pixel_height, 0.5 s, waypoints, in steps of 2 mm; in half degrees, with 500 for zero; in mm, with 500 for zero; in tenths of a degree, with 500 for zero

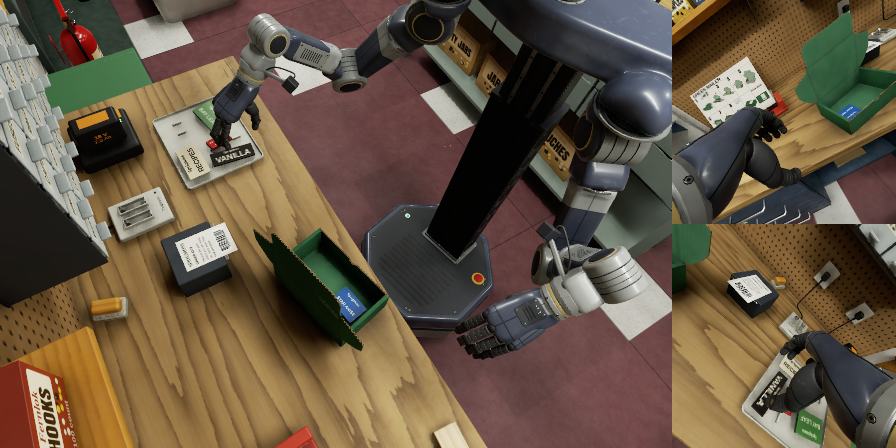R -179 878 699, -1 100 -1, -74 -1 -67, 69, tips 15 5 125, 23 88 126, 6 89 126, -10 40 66, -22 39 59. L 293 816 241, -23 97 7, 87 18 46, 60, tips 15 -9 124, 21 -84 125, 4 -84 125, -13 -85 121, -28 -87 109. Base. Camera 1899, 4 88 47, 100 -5 0

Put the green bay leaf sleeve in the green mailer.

R205089509500501501501t500500500i500500500m500500500r500500499l500500500 L477323542t500500500i500501500m500500500r500500500l500501500 B500500500
